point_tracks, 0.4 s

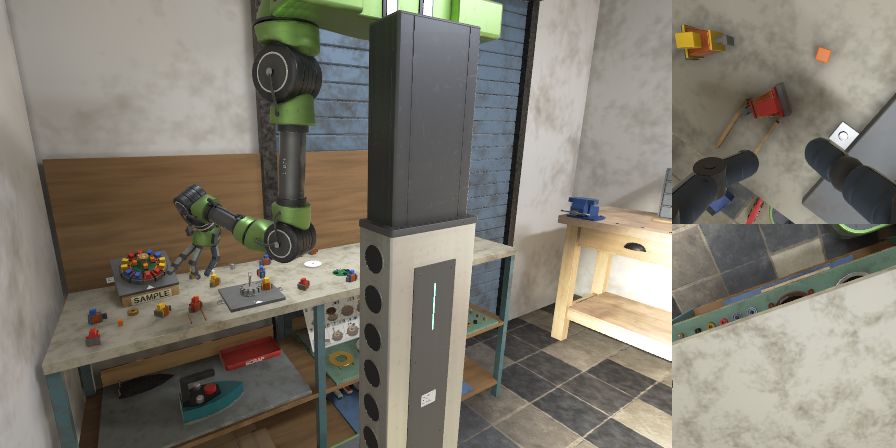R 412 -62 1391, 1 97 23, -96 7 -26, 126, tips 0 -75 146, 12 74 147, -12 74 147. L -417 150 1120, -18 97 13, 51 -2 86, 66, tips 0 21 145, 12 -103 129, -12 -22 147. Base. Camera 519, -1 -97 -23
0: (443.8, 175.8, 1.363)
1: (458.3, 205.9, 1.410)
2: (424.8, 208.1, 1.372)
3: (0.000, -0.075, 0.146)
4: (0.012, 0.074, 0.147)
5: (-0.012, 0.074, 0.147)
10: (206.1, 233.9, 1.105)
11: (211.9, 269.6, 1.157)
12: (189.0, 273.4, 1.083)
13: (0.000, 0.021, 0.145)
14: (0.012, -0.103, 0.129)
15: (-0.012, -0.022, 0.147)
base: (0.000, 0.000, 0.000)

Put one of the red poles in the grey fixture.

0: (443.7, 175.8, 1.364)
1: (458.2, 205.9, 1.411)
2: (424.7, 208.1, 1.373)
10: (200.0, 247.0, 1.097)
11: (203.5, 282.4, 1.149)
12: (179.0, 285.4, 1.077)
